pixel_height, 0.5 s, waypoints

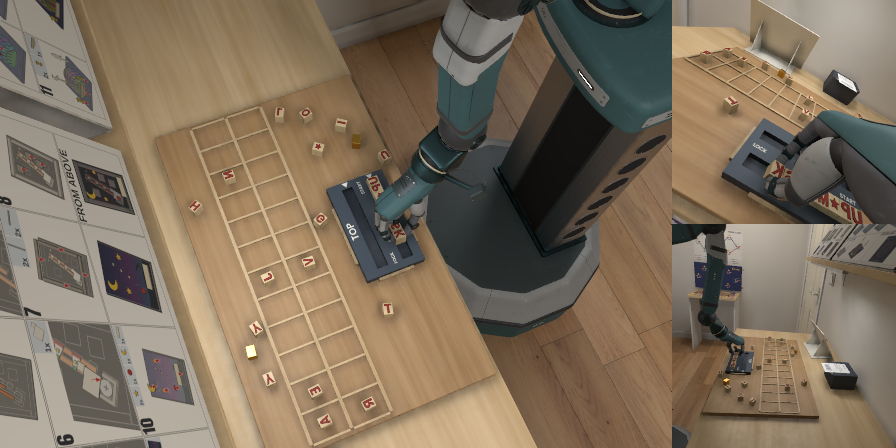R 135 1159 476, 8 97 -23, -94 0 -34, 9, tips 15 29 124, 16 61 126, 6 44 71. Base. Camera 1206, 2 92 39, 100 -2 0

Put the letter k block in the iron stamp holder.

R397232047500500500506t500495500i500504500m500500501 B500500500
